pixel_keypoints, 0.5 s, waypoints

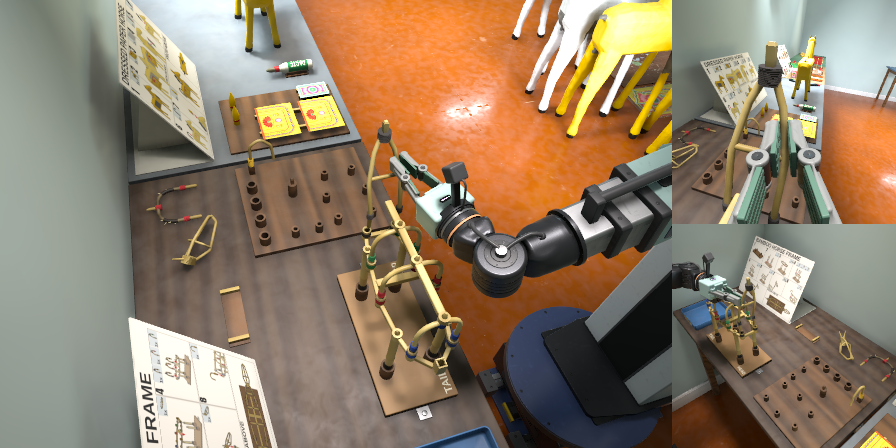R 106 -95 801, -51 -67 54, 85 -48 21, 7. Base. Camera 884, 3 -62 -79

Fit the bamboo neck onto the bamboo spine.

R607497518557427518567419517
